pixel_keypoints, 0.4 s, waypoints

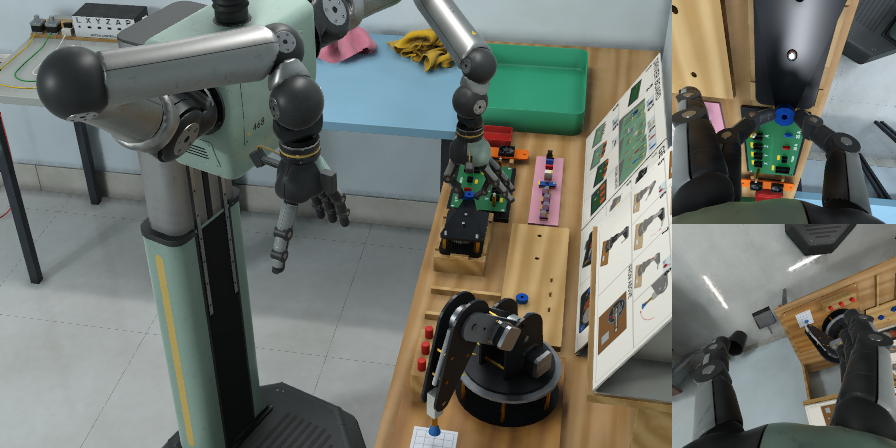R -45 20 1534, 4 82 57, 54 -50 68, 126, tips 0 -75 145, 23 74 147, 0 74 147, -23 74 147. L 304 -71 2268, 7 83 56, -98 -5 20, 19, tips 0 20 144, 23 -93 137, 0 -17 146, -23 -92 138. Camera 1353, -4 -82 -57

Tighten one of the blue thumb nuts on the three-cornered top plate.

R465419500i500500500m500500500 L633383500628448502635455498t500485494i500506503m500522490r500507505
